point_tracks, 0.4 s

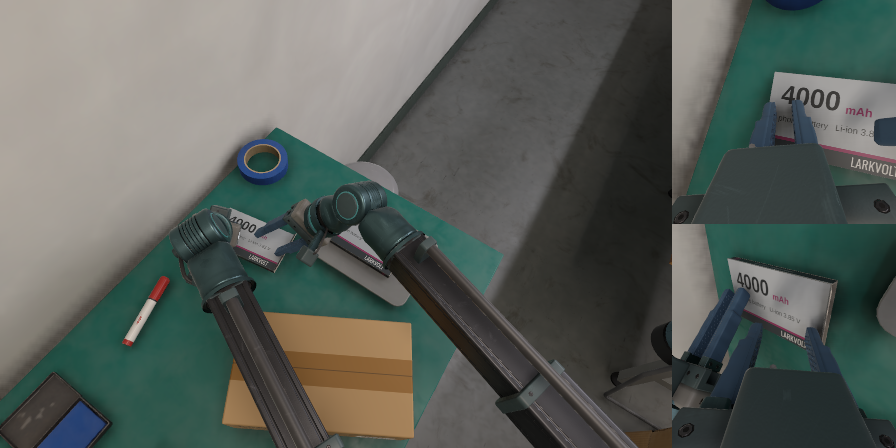R -126 34 796, -68 28 67, 64 67 37, 44. L -221 1 832, -10 -8 99, 96 25 12, 16. Camera 1545, 4 -49 -87
0: (310.0, 223.2, 0.715)
1: (258.4, 229.6, 0.784)
2: (281.5, 251.3, 0.808)
10: (214.6, 229.1, 0.713)
11: (234.4, 225.9, 0.834)
12: (216.9, 221.4, 0.829)

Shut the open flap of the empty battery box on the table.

0: (317.7, 226.9, 0.714)
1: (265.8, 233.3, 0.784)
2: (288.9, 254.8, 0.807)
10: (214.9, 228.6, 0.713)
11: (234.5, 225.7, 0.834)
12: (217.0, 221.2, 0.830)
